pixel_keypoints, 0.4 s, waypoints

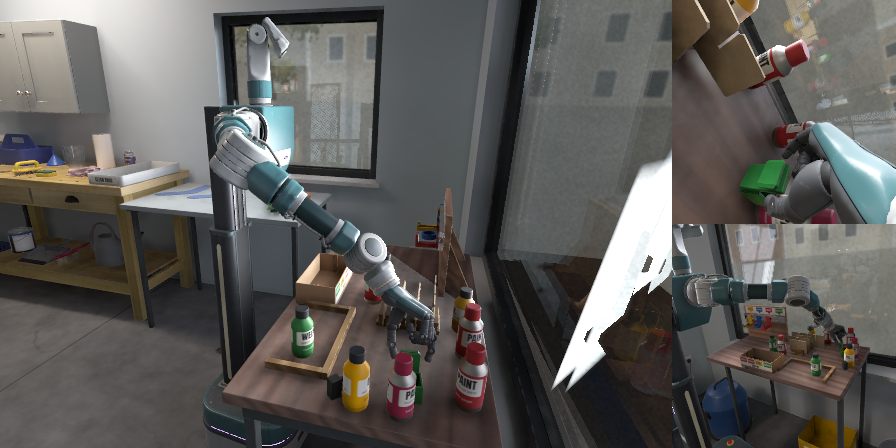R 153 262 768, -6 99 -13, 99 5 -11, 34, tips 15 13 124, 15 80 126, 7 44 74, -10 41 66, -21 39 60. Base. Camera 560, 2 -95 -31

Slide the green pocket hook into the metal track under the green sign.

R575601501567690500579691504t500511500i500488500m500500499r500500499l500500500 B500500500
